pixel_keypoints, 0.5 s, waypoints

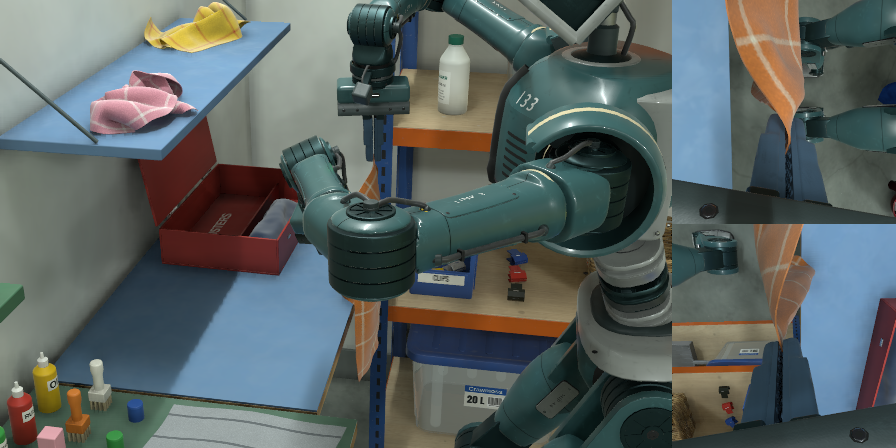R 60 -115 1494, 3 87 49, -100 3 0, 2. L 27 61 1343, 30 66 69, 90 4 -42, 2. Base. Camera 799, 0 -91 -42

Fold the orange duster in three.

R517316512538418506528420508 L492411477521521463509523460 B500500500
